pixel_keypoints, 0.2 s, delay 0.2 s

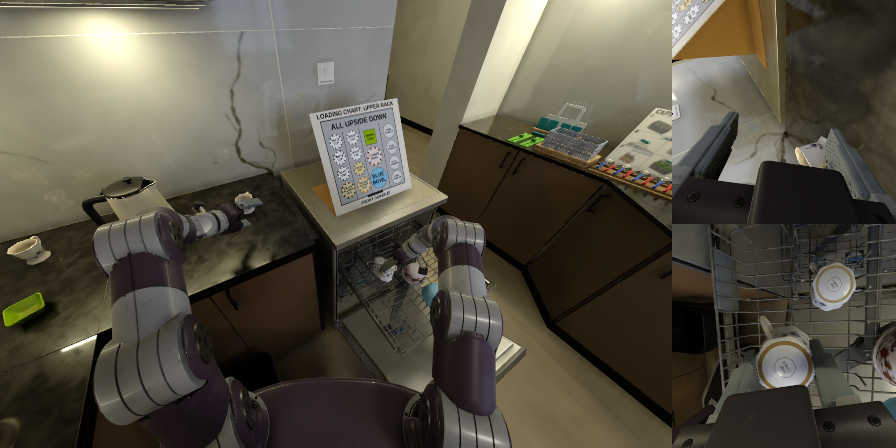R 216 168 910, -44 57 69, 75 -19 63, 54. L -295 -39 781, 41 -24 88, -57 69 45, 94. Base. Head 0 43. Camera 1464, 0 -73 -68

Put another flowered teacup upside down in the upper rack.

R573540543552565550561557537 L380484526394484522418465540
